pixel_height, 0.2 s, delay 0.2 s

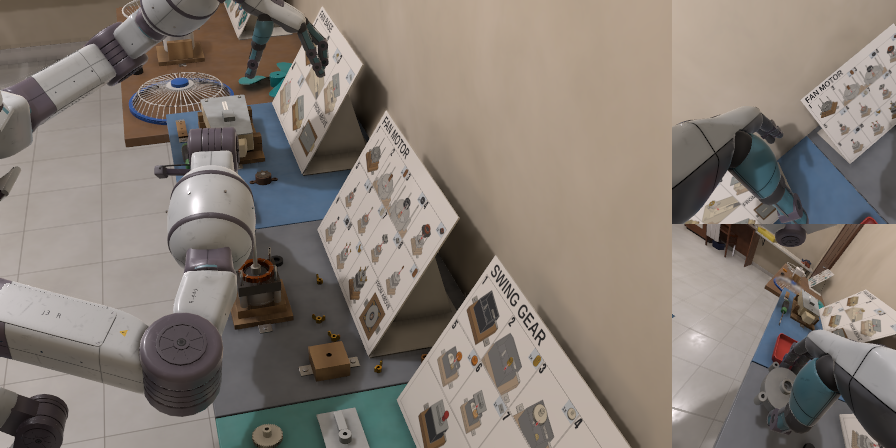R -261 926 1471, 0 100 0, -8 0 100, 69, tips 22 13 153, 33 102 154, 9 102 154. L -118 683 1669, 0 100 0, -100 0 -5, 119, tips 22 14 152, 30 -130 154, 6 -130 154. Camera 1004, -1 54 84, 100 2 0

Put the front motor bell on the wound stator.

R218198148499498501485t501519498i499491499m500490498
